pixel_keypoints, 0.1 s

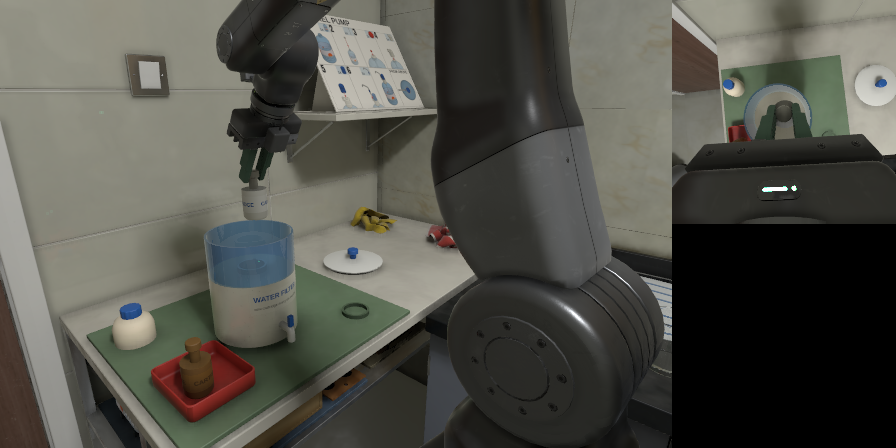R -150 -91 723, -35 71 61, 71 -22 67, 22. Camera 439, -1 -95 -30

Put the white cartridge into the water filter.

R427367492405454501415451481
